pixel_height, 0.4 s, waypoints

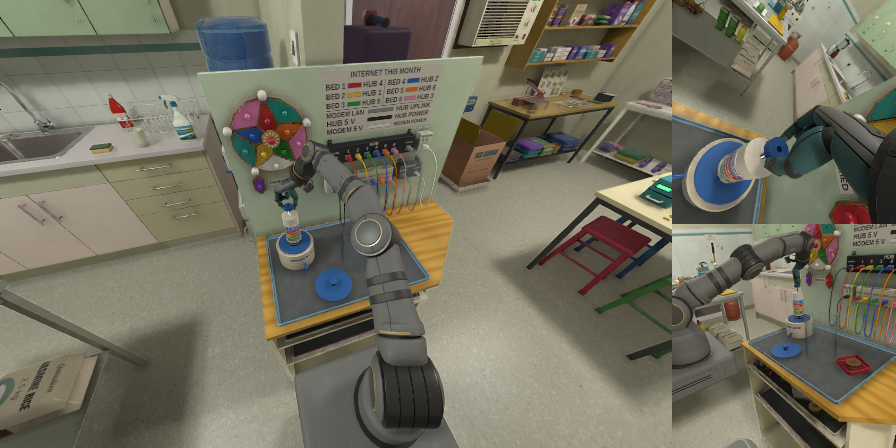R -164 485 591, 0 100 0, -99 0 11, 16, tips 13 19 104, 13 57 105, 5 38 53. Base. Head -18 44. Camera 766, 0 69 72, 100 0 0

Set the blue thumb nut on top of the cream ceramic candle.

R287206275500500500485t501513497i502488497m500500500 B500500500 E501500
